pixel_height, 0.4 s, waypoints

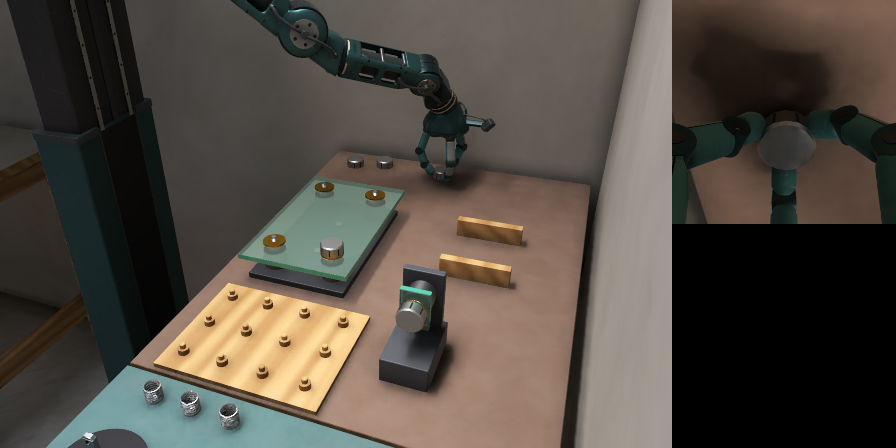R 222 593 1236, 0 100 0, -81 0 -59, 33, tips 0 -23 152, 22 13 152, -21 12 152. Base. Camera 619, -2 51 86, 100 3 0

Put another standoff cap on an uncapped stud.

R442166034500500500486t500514494i481489491m518490491 B499500500
